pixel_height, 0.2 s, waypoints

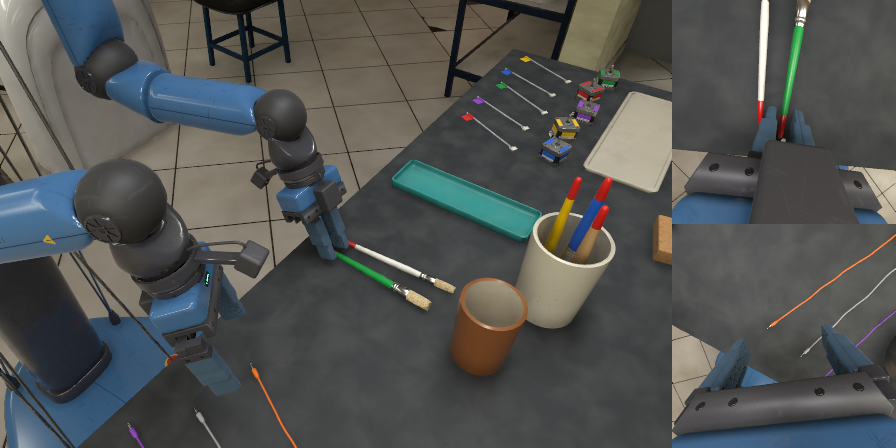R -127 509 326, 28 96 -4, 9 -7 -99, 94. L -7 588 558, 33 91 -26, -63 0 -78, 22. Camera 606, 0 69 72, 100 0 0

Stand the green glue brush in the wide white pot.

R227343097 L332245019500500500479
